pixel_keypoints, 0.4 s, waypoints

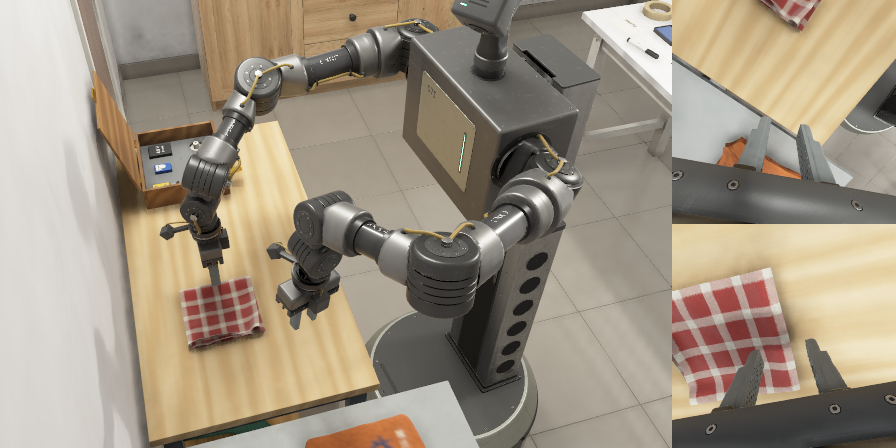R -282 111 1664, 1 74 67, -29 -64 71, 47. L -62 180 1386, -13 65 75, 79 -39 48, 30. Base. Camera 2111, 1 -71 -71

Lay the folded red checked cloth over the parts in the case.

R374535519382605517377575517 L473583500
